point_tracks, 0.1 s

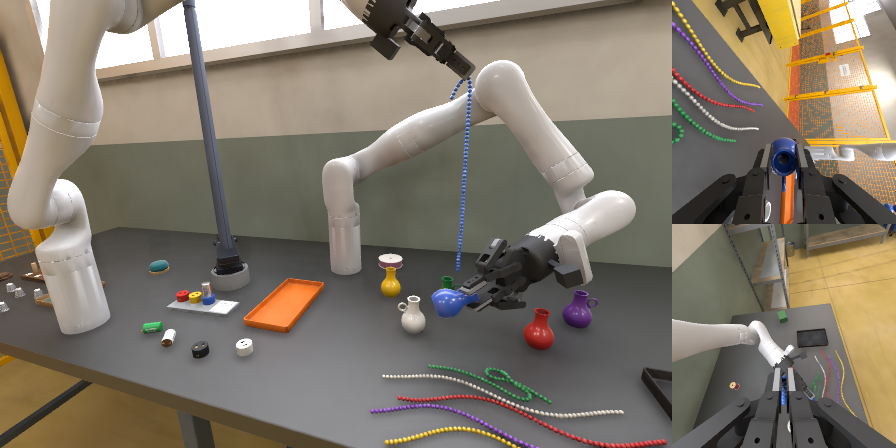R 176 -234 459, 78 62 4, -31 44 -84, 5. L 235 113 521, -86 43 -27, -39 -90 -20, 24. Camera 397, -5 -96 -28
0: (392.4, 8.4, 0.455)
1: (456.3, 61.7, 0.470)
2: (456.5, 62.0, 0.449)
10: (528.6, 258.3, 0.553)
11: (473.6, 280.4, 0.516)
12: (481.4, 303.0, 0.525)

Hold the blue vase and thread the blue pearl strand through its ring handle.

0: (392.4, 8.3, 0.455)
1: (456.4, 61.6, 0.468)
2: (456.5, 61.8, 0.451)
10: (528.6, 258.2, 0.552)
11: (475.8, 286.5, 0.518)
12: (479.4, 296.9, 0.522)
